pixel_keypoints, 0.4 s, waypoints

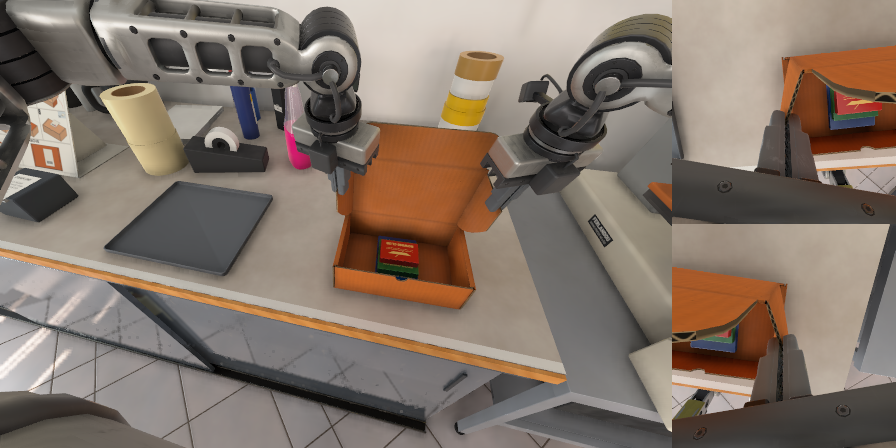R 256 -35 408, 1 51 86, 98 -16 8, 2. L 7 -66 439, 7 51 85, 87 39 -31, 2. Base. Head 14 46. Camera 459, 0 -70 -72

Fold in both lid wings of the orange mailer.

R690407506639473527649475518 L512383489519452515509451504 B500500500
